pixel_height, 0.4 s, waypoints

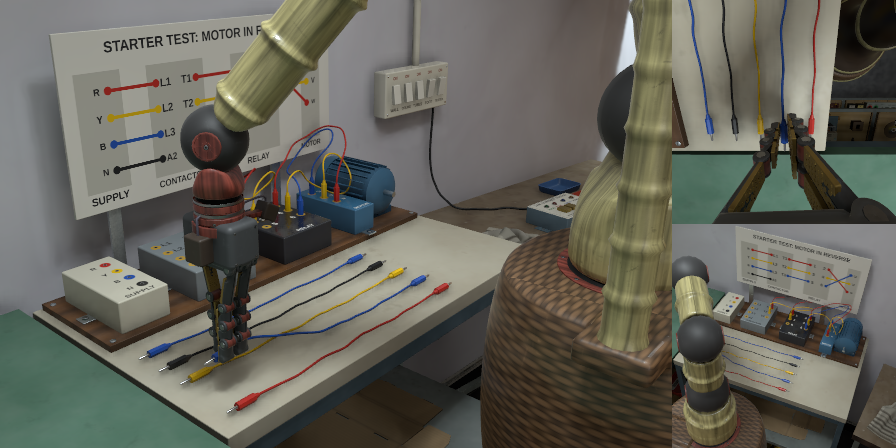R -149 491 854, -1 100 0, 77 0 -64, 11. Base. Camera 561, 0 35 93, 100 1 0

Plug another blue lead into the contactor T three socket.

R229289117533467478489 B500500500
